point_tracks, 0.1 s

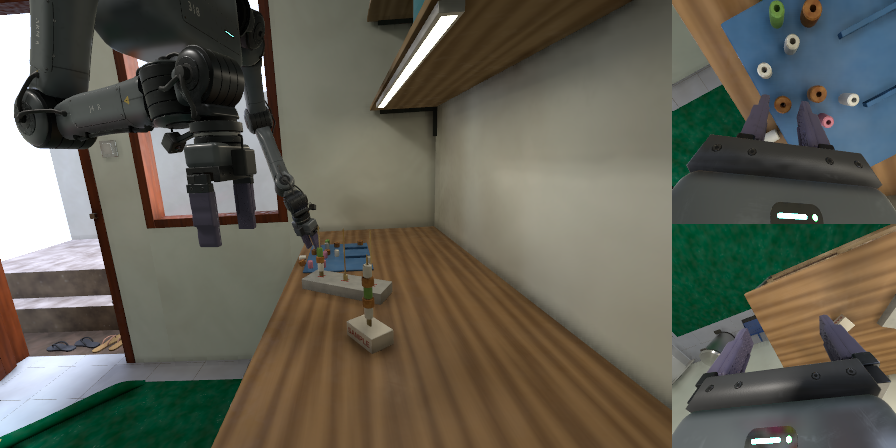R -158 7 459, 6 98 21, 19 -22 96, 94. L -93 88 1247, 29 83 48, 78 9 -62, 40. Base. Camera 394, -6 -98 -21
0: (218.4, 145.4, 0.433)
1: (206.7, 237.9, 0.404)
2: (247.2, 219.8, 0.513)
10: (302.3, 220.1, 1.190)
11: (317.8, 245.5, 1.229)
12: (307.0, 243.5, 1.266)
base: (0.000, 0.000, 0.000)

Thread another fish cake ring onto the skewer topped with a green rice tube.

0: (218.6, 145.5, 0.434)
1: (207.0, 237.9, 0.405)
2: (247.4, 219.8, 0.514)
10: (302.4, 223.5, 1.193)
11: (317.9, 248.8, 1.232)
12: (307.1, 246.7, 1.270)
